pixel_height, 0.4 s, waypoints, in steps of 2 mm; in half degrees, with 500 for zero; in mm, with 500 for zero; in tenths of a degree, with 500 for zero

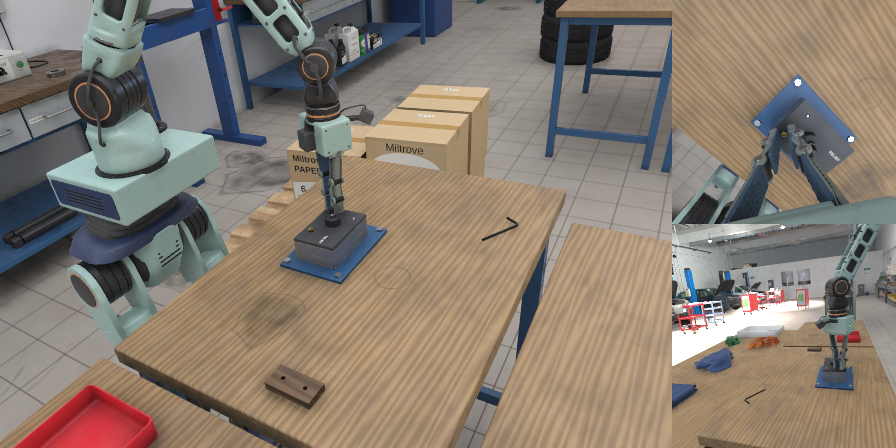R -60 515 911, -1 100 0, 48 0 -87, 15. Base. Camera 1477, -6 53 85, 99 11 0

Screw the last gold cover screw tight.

R333201481501405499500 B500500500
